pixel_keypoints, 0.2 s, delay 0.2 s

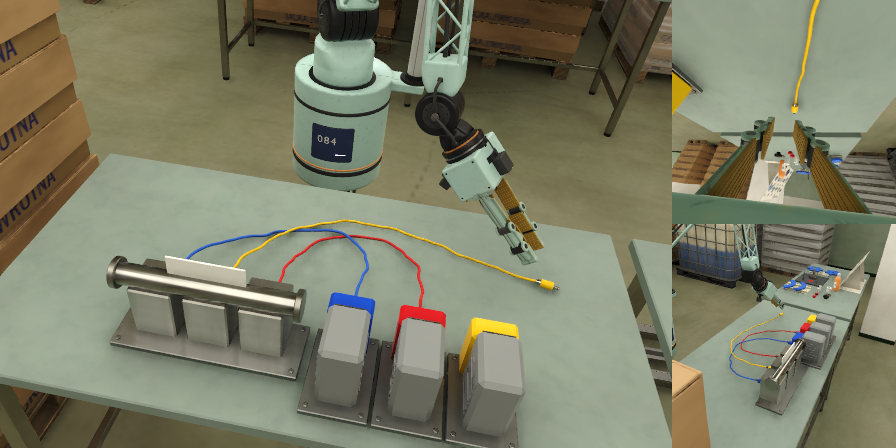R 396 46 1159, 57 79 20, 49 -53 69, 39. Camera 866, 7 -76 -65

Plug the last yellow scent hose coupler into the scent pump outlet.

R669464502698543506703517507
